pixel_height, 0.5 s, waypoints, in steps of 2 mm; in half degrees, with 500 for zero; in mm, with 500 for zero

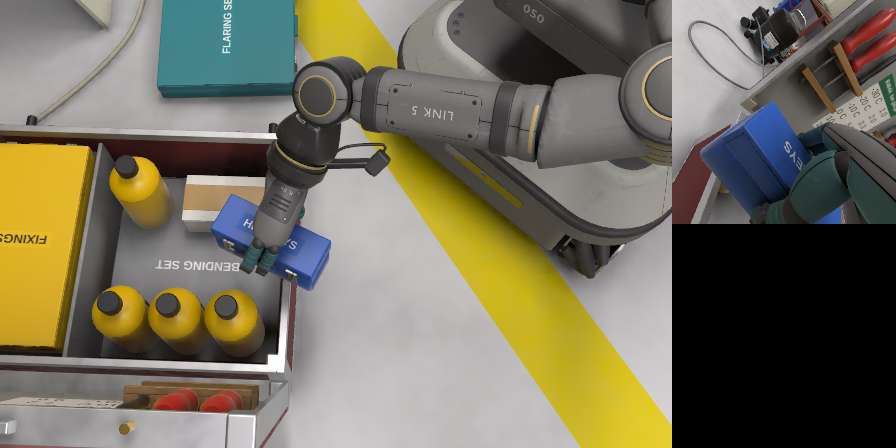R -79 807 283, -21 98 0, -43 -10 -90, 45, tips 13 8 105, 18 67 105, 3 65 105. Camera 1047, 0 93 36, 100 0 0

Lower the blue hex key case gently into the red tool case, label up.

R212229113500483500485t501524496i500490499m500490498
